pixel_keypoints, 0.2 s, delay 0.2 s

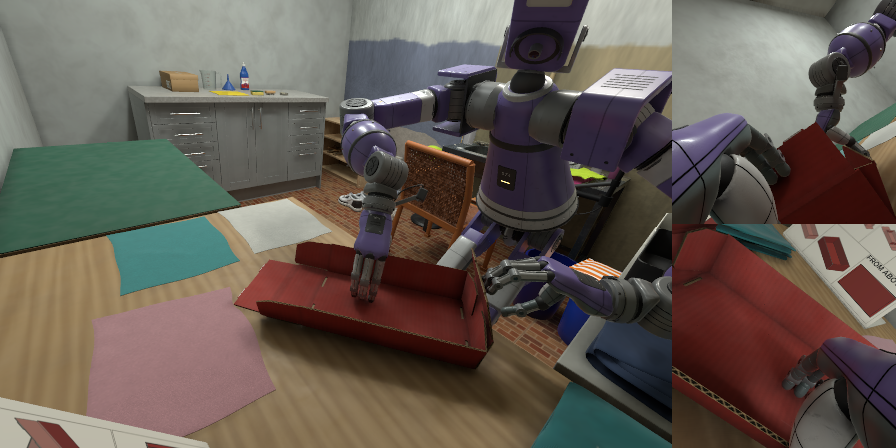R 75 113 634, -8 87 49, -24 46 -86, 85, tips 15 -3 124, 21 96 126, 4 97 125, -13 97 122. L 276 120 521, -78 45 44, 58 78 23, 55, tips 15 -12 124, 21 -81 126, 4 -82 125, -12 -83 122. Base. Camera 406, 8 -88 -46

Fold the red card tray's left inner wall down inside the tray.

R544507501538561497531605506t500500500i500500500m500499501r500500500 L720556509657627511632577513t499500500i500499500m500499500r500500500
